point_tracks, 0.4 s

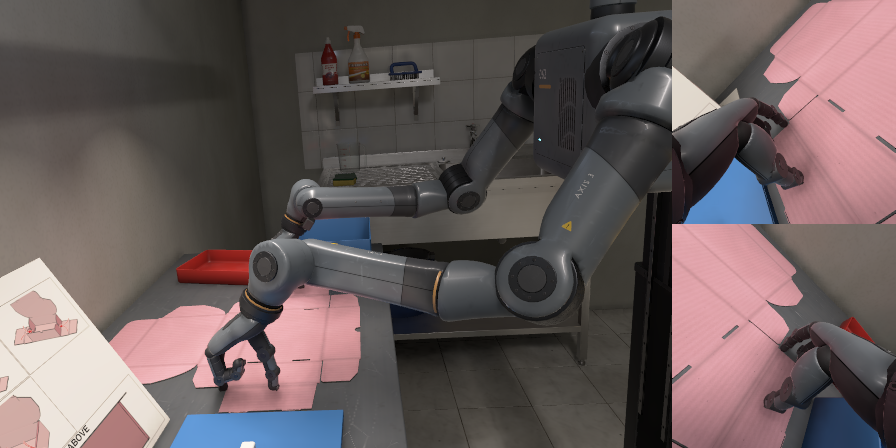R -127 147 1270, 21 95 25, -98 21 1, 48, tips 17 4 124, 28 92 125, 6 44 75, -13 40 67. L -142 253 860, 19 95 23, 97 -15 -20, 48, tips 16 -4 124, 28 -93 125, 6 -44 75, -13 -40 67. Base. Camera 469, -7 -97 -25
0: (268.6, 237.4, 1.241)
1: (294.9, 282.5, 1.270)
2: (266.7, 288.5, 1.271)
3: (0.017, 0.004, 0.124)
4: (0.028, 0.092, 0.125)
5: (0.006, 0.044, 0.075)
6: (-0.013, 0.040, 0.067)
10: (227.8, 313.4, 0.832)
11: (265.9, 380.7, 0.854)
12: (225.6, 384.4, 0.867)
13: (0.016, -0.004, 0.124)
14: (0.028, -0.093, 0.125)
15: (0.006, -0.044, 0.075)
16: (-0.013, -0.040, 0.067)
base: (0.000, 0.000, 0.000)

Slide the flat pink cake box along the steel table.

0: (305.7, 236.4, 1.234)
1: (331.5, 281.4, 1.263)
2: (304.3, 287.7, 1.264)
4: (0.028, 0.088, 0.126)
6: (-0.013, 0.040, 0.068)
10: (281.0, 313.6, 0.825)
11: (318.4, 381.3, 0.845)
12: (278.9, 385.6, 0.858)
14: (0.027, -0.086, 0.125)
15: (0.006, -0.044, 0.076)
16: (-0.013, -0.040, 0.066)
